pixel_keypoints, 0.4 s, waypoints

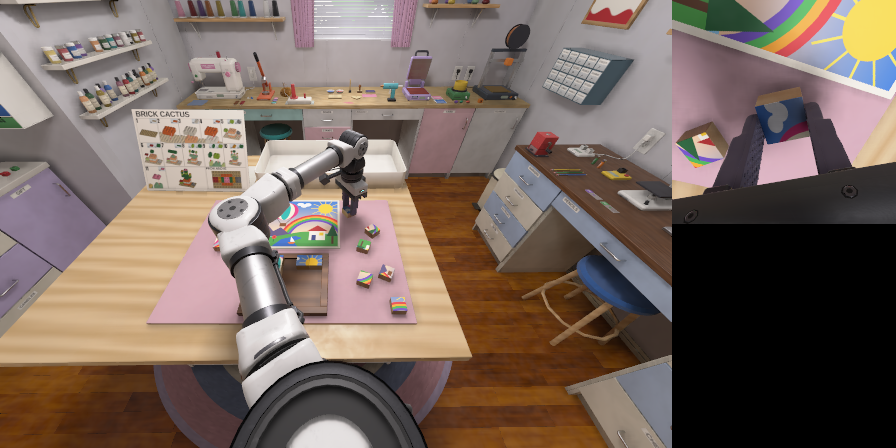R 46 -55 784, 0 70 71, -52 -61 60, 35. Base. Camera 581, 0 -71 -71

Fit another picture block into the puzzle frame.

R500433426506484448493478422 B500500500
